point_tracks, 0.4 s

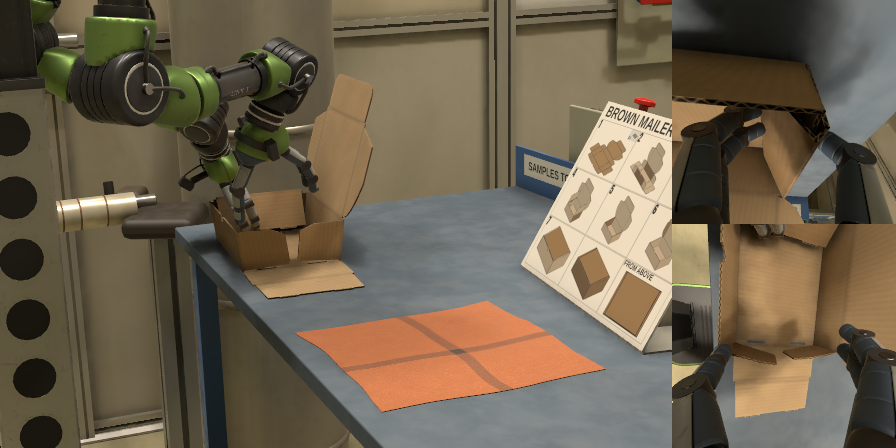R -102 -43 1873, 15 78 60, 84 -42 33, 118, tips 0 -68 146, 12 67 147, -12 67 147. L -169 -7 2091, 37 87 32, -29 -22 93, 36, tips 0 24 144, 12 -32 146, -12 -27 146. Base. Camera 536, -4 -97 -25
0: (260.0, 137.9, 1.800)
1: (237.8, 214.6, 1.850)
2: (309.3, 180.3, 1.895)
3: (0.000, -0.068, 0.146)
4: (0.012, 0.067, 0.147)
5: (-0.012, 0.067, 0.147)
10: (218.8, 162.1, 2.053)
11: (241.3, 216.1, 2.117)
12: (247.7, 222.7, 2.065)
13: (0.000, 0.024, 0.144)
14: (0.012, -0.032, 0.146)
15: (-0.012, -0.027, 0.146)
base: (0.000, 0.000, 0.000)

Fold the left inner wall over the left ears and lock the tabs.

0: (253.2, 139.7, 1.794)
1: (226.0, 213.5, 1.853)
2: (309.1, 186.6, 1.877)
3: (0.000, -0.075, 0.146)
4: (0.012, 0.074, 0.147)
5: (-0.012, 0.074, 0.147)
10: (219.1, 163.7, 2.054)
11: (242.2, 218.3, 2.112)
12: (246.9, 223.3, 2.074)
13: (0.000, 0.018, 0.143)
14: (0.012, -0.026, 0.146)
15: (-0.012, -0.022, 0.146)
